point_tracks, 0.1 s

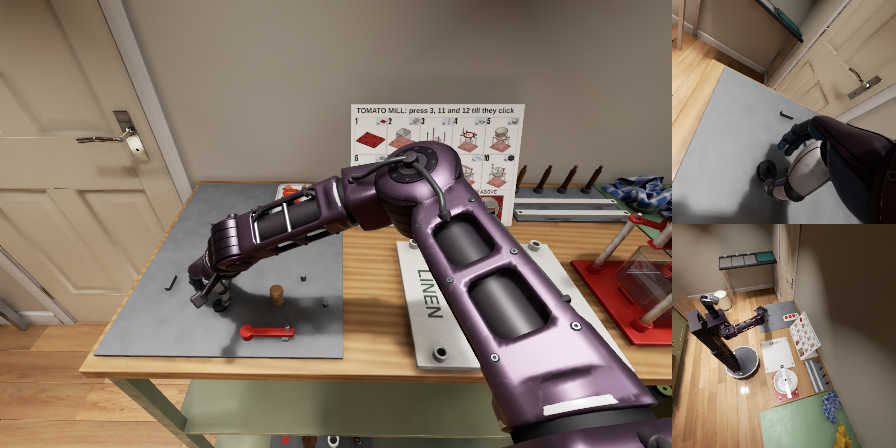R -230 135 578, 0 75 66, -85 -34 40, 39, tips 12 13 104, 20 65 105, 5 65 105, -8 34 55, -18 33 50. Base. Head -14 41. Camera 531, 0 -75 -66
0: (194.6, 250.0, 0.499)
1: (225.0, 300.9, 0.566)
2: (203.4, 287.4, 0.589)
3: (0.012, 0.013, 0.104)
4: (0.020, 0.065, 0.105)
5: (0.005, 0.065, 0.105)
6: (-0.008, 0.034, 0.055)
7: (-0.018, 0.033, 0.050)
base: (0.000, 0.000, 0.000)
head: (-0.244, 0.715)

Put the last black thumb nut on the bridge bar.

0: (198.8, 256.5, 0.509)
1: (228.1, 305.7, 0.576)
2: (206.8, 292.3, 0.600)
7: (-0.018, 0.033, 0.049)
